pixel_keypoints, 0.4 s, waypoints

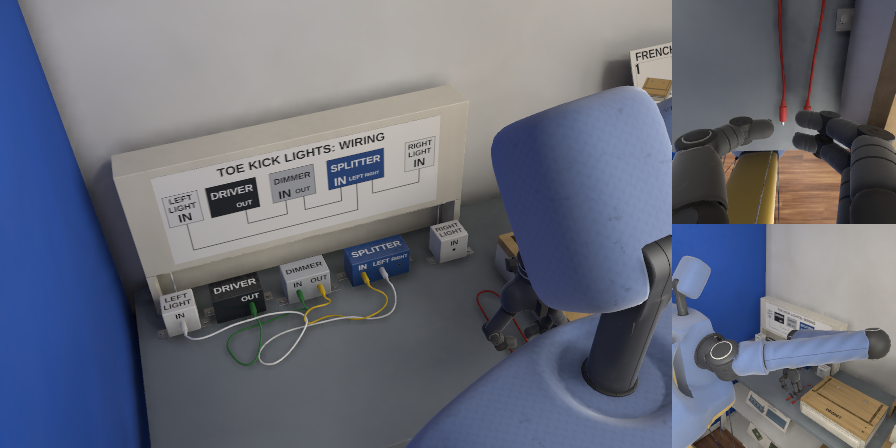R 356 229 1236, 5 79 62, 97 -17 14, 23, tips 0 -23 159, 15 22 160, -15 22 160. Base. Camera 1030, -6 -78 -63

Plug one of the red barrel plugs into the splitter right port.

R675632534665698534687686533t500500500i500500500m500500500 B500500500
